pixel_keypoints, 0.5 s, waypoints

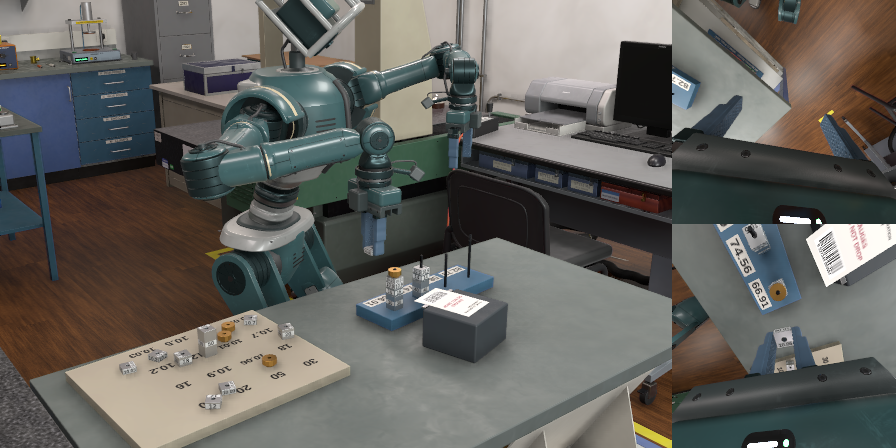R 70 41 1478, 0 95 32, 53 27 -81, 23. L 303 -162 1927, 1 95 32, 41 -30 86, 110. Base. Camera 678, -1 -95 -32

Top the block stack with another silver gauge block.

R586414544578499541592506547 L624327500 B500500500
